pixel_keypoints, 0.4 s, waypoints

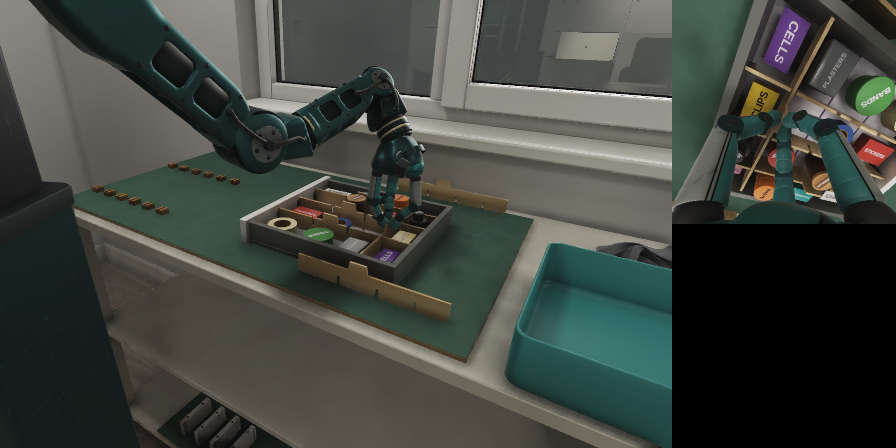R 99 -6 801, -11 94 32, -82 -27 50, 0, tips 0 -12 150, 4 3 151, -6 4 152. Base. Camera 407, 1 -90 -43

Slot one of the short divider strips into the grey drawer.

R560403501555498501546493501t500499500i501500500m499500500 B500500500
